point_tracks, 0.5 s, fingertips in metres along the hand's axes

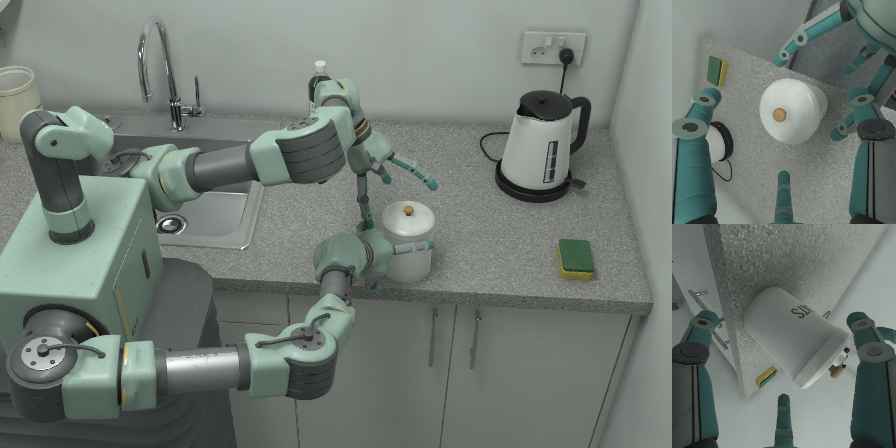R 111 56 1694, 45 -2 90, 30 -94 -17, 142, tips 0 -85 145, 72 42 147, -71 41 147. L 120 -58 1680, 50 73 46, -65 67 -36, 142, tips 0 84 146, 72 -42 146, -72 -42 146. Camera 2174, -2 -75 -66
0: (365.5, 253.4, 1.587)
1: (377.5, 287.5, 1.708)
2: (402.5, 213.0, 1.681)
3 thumb: (0.000, -0.085, 0.145)
4 index: (0.072, 0.042, 0.147)
5 middle: (-0.071, 0.041, 0.147)
10: (365.5, 147.9, 1.625)
11: (368.7, 221.0, 1.651)
12: (419.3, 168.1, 1.709)
13 thumb: (0.000, 0.084, 0.146)
14 index: (0.072, -0.042, 0.146)
15 middle: (-0.072, -0.042, 0.146)

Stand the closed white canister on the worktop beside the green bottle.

0: (330.1, 279.8, 1.486)
1: (345.3, 314.0, 1.607)
2: (371.4, 235.2, 1.580)
3 thumb: (0.000, -0.083, 0.147)
5 middle: (-0.071, 0.041, 0.146)
10: (338.4, 158.8, 1.661)
11: (363.6, 227.0, 1.666)
12: (404.0, 163.6, 1.714)
13 thumb: (0.000, 0.083, 0.146)
14 index: (0.071, -0.041, 0.146)
15 middle: (-0.072, -0.041, 0.146)
